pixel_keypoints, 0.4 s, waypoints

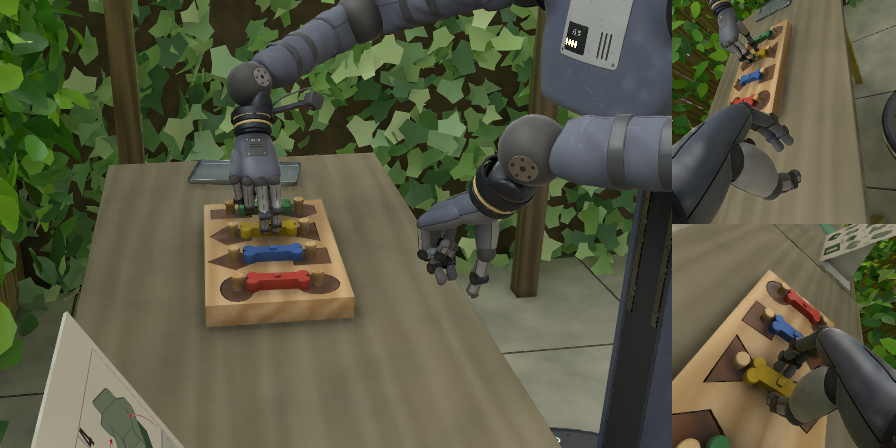R -105 -3 1345, 1 93 37, 14 37 -92, 26, tips 15 25 124, 24 66 125, 6 66 125, -10 42 57, -22 41 52. L 150 66 1044, 0 92 40, 61 32 -73, 30, tips 14 -25 125, 24 -69 126, 7 -69 125, -10 -40 66, -21 -39 59. Base. Camera 594, 1 -92 -40

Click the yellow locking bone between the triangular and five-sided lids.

R428339485430444487432460483t500499500i500503500m500503500r500499506l501497506 L631387482639540484612521482t500499499i500500500m500500500r500500500l500500500 B500500500
